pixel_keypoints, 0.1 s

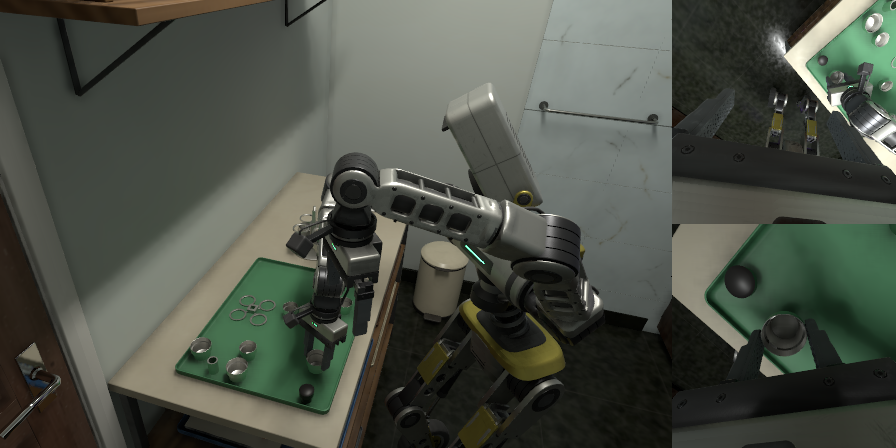R -44 309 1042, -14 89 43, -71 -39 59, 49. L 15 120 704, -5 85 52, -33 -50 80, 110. Base. Camera 869, 5 -85 -52

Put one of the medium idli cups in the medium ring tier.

R484605505485679508469657503 L514517500 B500500500
